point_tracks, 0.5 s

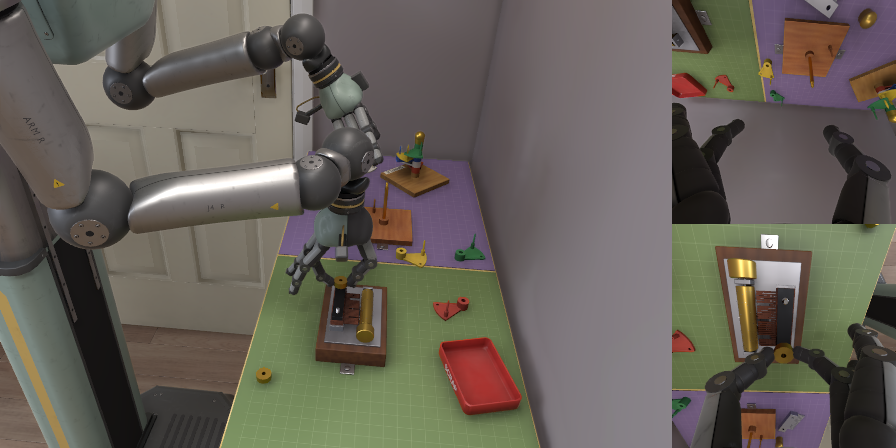R 8 92 902, -4 83 56, -100 -1 -5, 18, tips 0 -19 145, 23 78 145, 0 17 145, -23 84 143. L 70 -151 1017, 54 73 41, 10 -55 83, 92, tips 0 56 145, 23 -102 129, 0 -54 147, -23 -102 129. Base. Camera 666, 3 -83 -56
0: (342.9, 218.4, 0.834)
1: (350.9, 277.6, 0.902)
2: (328.3, 277.4, 0.901)
3: (0.000, -0.019, 0.145)
4: (0.023, 0.078, 0.145)
5: (0.000, 0.017, 0.145)
6: (-0.023, 0.084, 0.143)
10: (337.5, 91.1, 0.968)
11: (372.9, 131.7, 1.064)
12: (370.4, 156.6, 0.971)
13: (0.000, 0.056, 0.145)
14: (0.023, -0.102, 0.129)
15: (0.000, -0.054, 0.147)
16: (-0.023, -0.102, 0.129)
base: (0.000, 0.000, 0.000)

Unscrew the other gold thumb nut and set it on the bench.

0: (342.6, 217.5, 0.833)
1: (346.2, 275.7, 0.904)
2: (333.0, 278.2, 0.897)
3: (0.000, -0.011, 0.142)
5: (0.000, 0.006, 0.142)
6: (-0.023, 0.090, 0.139)
10: (337.4, 91.0, 0.968)
11: (372.8, 131.5, 1.064)
12: (370.3, 156.6, 0.970)
14: (0.023, -0.103, 0.129)
15: (0.000, -0.055, 0.147)
16: (-0.023, -0.103, 0.129)
